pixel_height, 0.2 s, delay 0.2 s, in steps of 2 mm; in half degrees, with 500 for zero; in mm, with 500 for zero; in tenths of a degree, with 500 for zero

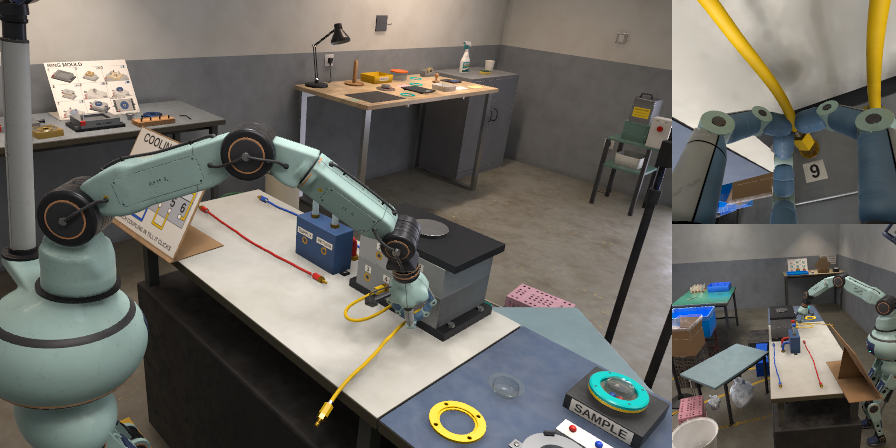R 226 714 1090, 25 94 23, 14 -27 95, 2, tips 0 -1 133, 12 11 133, -9 5 131. Base. Camera 1612, 3 40 91, 100 -7 0

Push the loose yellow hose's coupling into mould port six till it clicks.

R417318449500500500513t500520480i475481474m522488477 B500500500
